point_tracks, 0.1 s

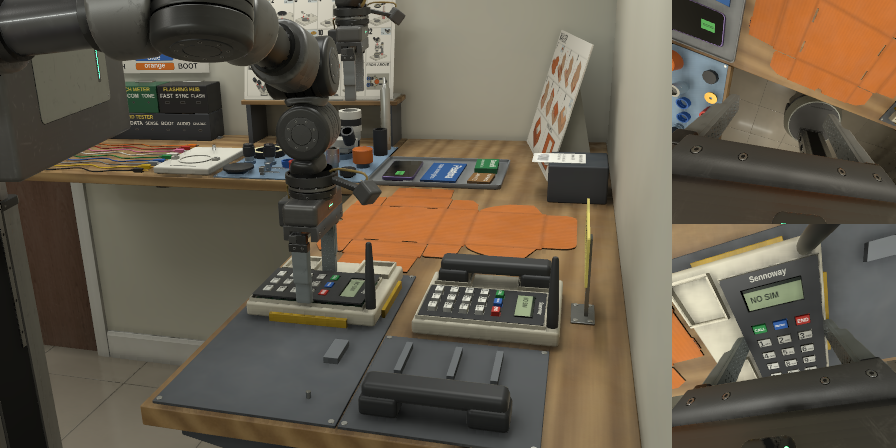R -25 76 1038, 5 95 31, -30 31 -90, 97. L 36 -259 1448, 5 95 31, -15 32 -94, 110. Base. Camera 1240, -5 -95 -31
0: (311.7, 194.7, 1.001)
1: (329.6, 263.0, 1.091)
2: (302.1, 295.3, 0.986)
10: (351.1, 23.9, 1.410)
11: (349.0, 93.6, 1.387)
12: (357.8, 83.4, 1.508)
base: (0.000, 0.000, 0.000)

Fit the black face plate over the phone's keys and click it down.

0: (311.7, 194.8, 1.001)
1: (330.7, 261.9, 1.096)
2: (300.8, 297.0, 0.981)
10: (351.3, 24.0, 1.410)
11: (349.2, 93.7, 1.387)
12: (358.0, 83.5, 1.508)
